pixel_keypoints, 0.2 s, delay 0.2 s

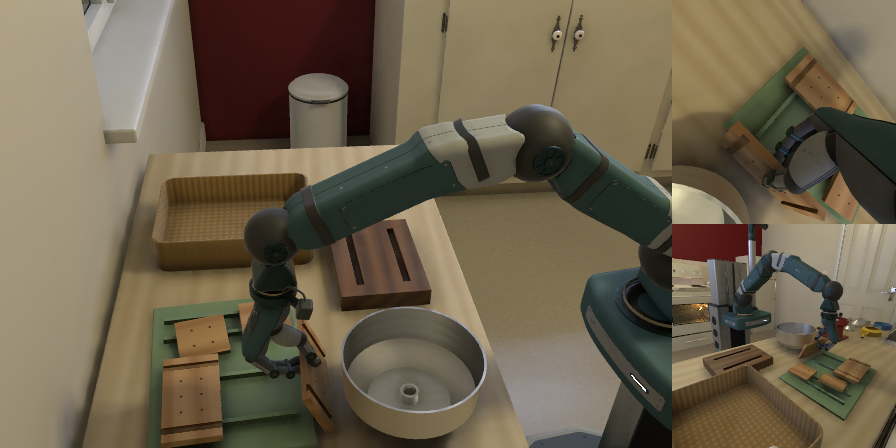R -57 214 1056, 56 62 56, -81 54 21, 7, tips 16 20 126, 21 43 118, 5 42 115. Base. Camera 853, 1 -82 -58

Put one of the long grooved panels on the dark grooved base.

R414623481470685483460695482t499510499i499498499m499494495 B500500500
